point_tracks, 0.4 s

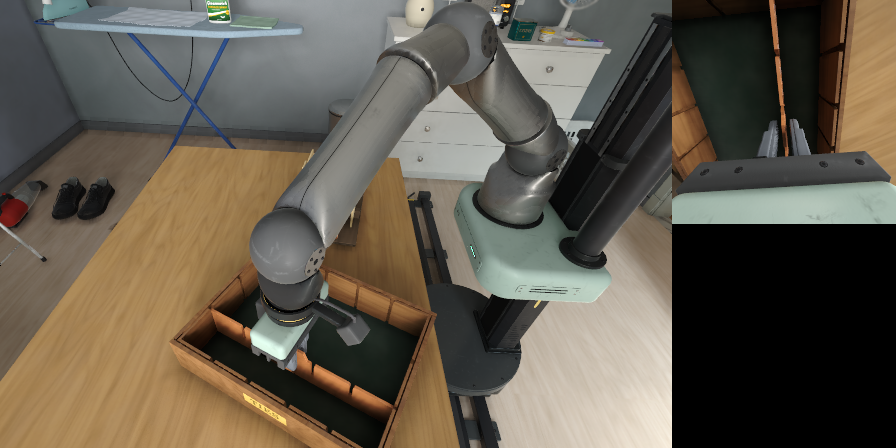R -60 189 506, -5 74 67, -46 57 -68, 16. Camera 547, 5 -74 -67
0: (290.7, 304.1, 0.426)
1: (300.3, 342.7, 0.518)
2: (286.8, 363.5, 0.494)

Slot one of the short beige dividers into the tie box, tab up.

0: (290.2, 295.6, 0.415)
1: (300.1, 336.7, 0.507)
2: (286.2, 357.6, 0.482)
